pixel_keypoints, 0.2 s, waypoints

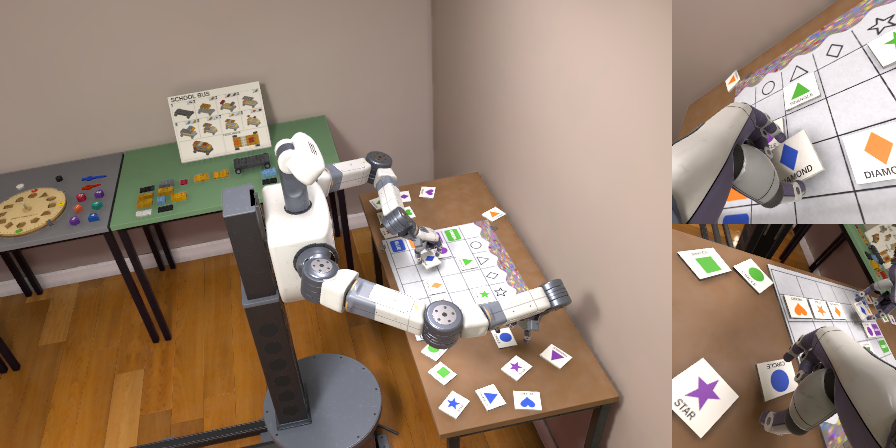R 510 320 1779, 15 77 62, -83 -25 51, 46, tips 15 5 124, 15 88 125, 6 43 74, -10 40 66, -22 39 59. L 315 112 2078, 11 77 63, -90 35 -26, 34, tips 15 -12 125, 15 -80 125, 6 -44 71, -10 -41 63, -21 -40 57. Base. Camera 1474, -11 -77 -63

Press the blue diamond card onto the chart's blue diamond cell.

R678636484685684485667672484t500500500i500500500m500500500r500500500l500500500 L583524482578567484591561481t500498500i500502500m500500500r500500500l500500500 B500500500
